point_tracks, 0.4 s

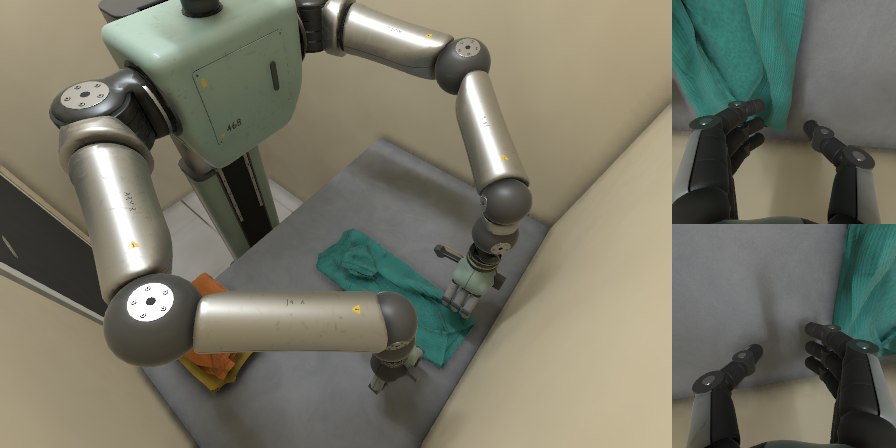R 124 309 681, 17 59 79, 69 -64 33, 49, tips 0 -34 145, 23 32 147, 0 32 146, -23 32 147. L 301 173 750, 6 67 74, 68 -57 46, 45, tips 0 32 144, 23 -30 146, 0 -30 146, -23 -30 146. Base. Camera 785, -2 -57 -82
0: (391.5, 353.2, 0.586)
1: (382.7, 381.1, 0.670)
2: (403.2, 355.6, 0.692)
3: (0.000, -0.034, 0.145)
4: (0.023, 0.032, 0.147)
5: (0.000, 0.032, 0.146)
6: (-0.023, 0.032, 0.147)
10: (477.0, 267.6, 0.662)
11: (470.0, 287.7, 0.765)
12: (456.2, 306.2, 0.735)
13: (0.000, 0.032, 0.144)
14: (0.023, -0.030, 0.146)
15: (0.000, -0.030, 0.146)
16: (-0.023, -0.030, 0.146)
base: (0.000, 0.000, 0.000)

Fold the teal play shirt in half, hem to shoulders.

0: (414.2, 344.7, 0.587)
1: (403.8, 371.2, 0.673)
2: (420.1, 349.5, 0.693)
3: (0.000, -0.029, 0.144)
4: (0.023, 0.026, 0.146)
5: (0.000, 0.028, 0.146)
6: (-0.023, 0.028, 0.146)
10: (481.9, 272.1, 0.663)
11: (471.8, 292.5, 0.766)
12: (460.4, 308.1, 0.740)
13: (0.000, 0.024, 0.143)
14: (0.023, -0.025, 0.146)
15: (0.000, -0.025, 0.146)
16: (-0.023, -0.026, 0.146)
